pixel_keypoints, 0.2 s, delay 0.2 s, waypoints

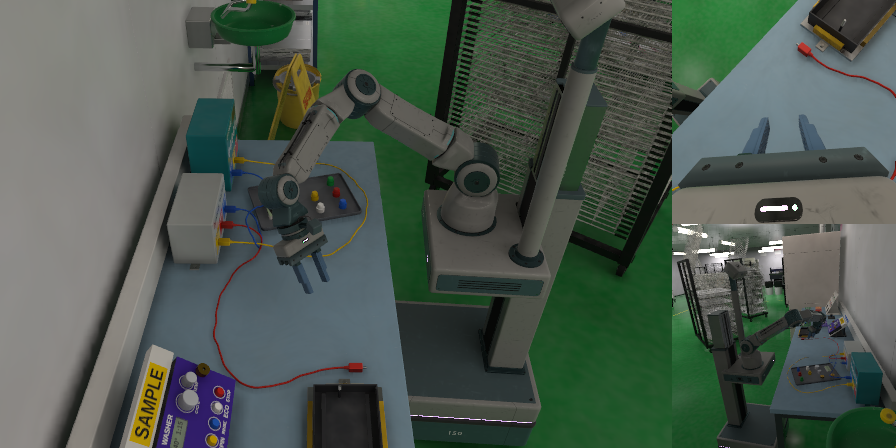R -44 130 1347, 35 89 29, -68 45 -57, 42. Base. Camera 1052, 3 -77 -63

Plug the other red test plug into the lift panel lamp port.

R470584422501630445493662435 B500500500
